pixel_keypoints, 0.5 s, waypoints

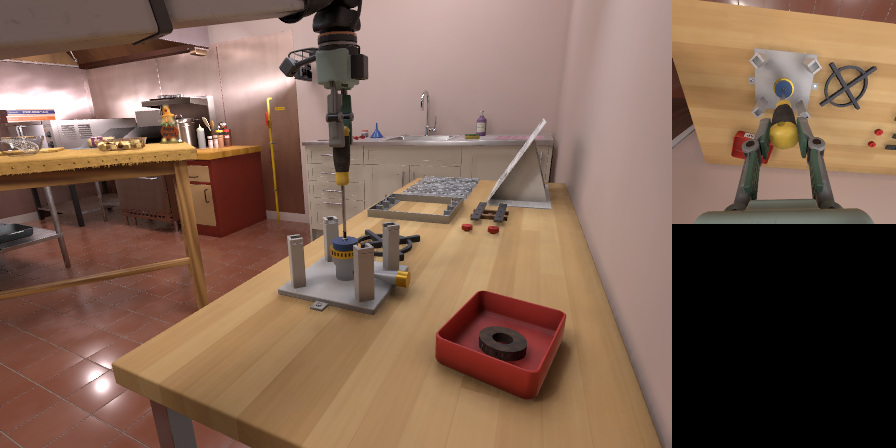R 9 -150 635, 4 96 28, 34 -28 90, 32. Base. Camera 311, -4 -96 -28

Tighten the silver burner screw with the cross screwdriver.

R502261501499373541510373463
